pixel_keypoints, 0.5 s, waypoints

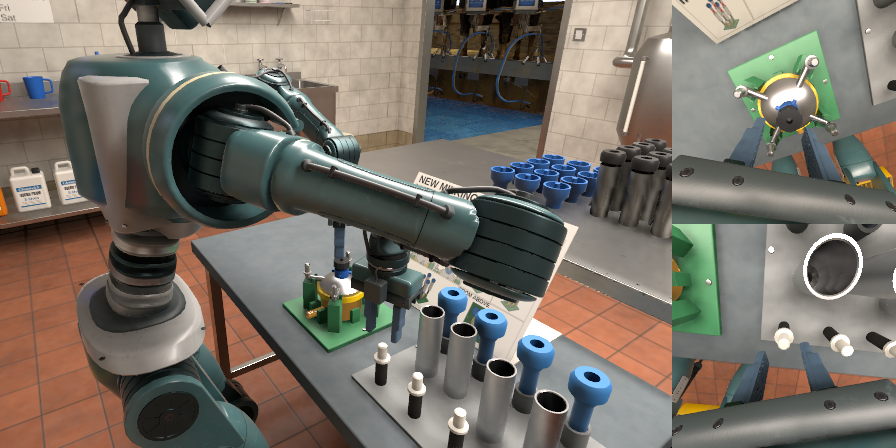R 82 182 788, -1 92 40, 80 24 -54, 40. L 8 49 981, -1 91 40, -3 40 -91, 46. Base. Camera 601, 1 -92 -40

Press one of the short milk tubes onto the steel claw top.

R550564500532644500561663500 L476417585483498588470483575 B500500500
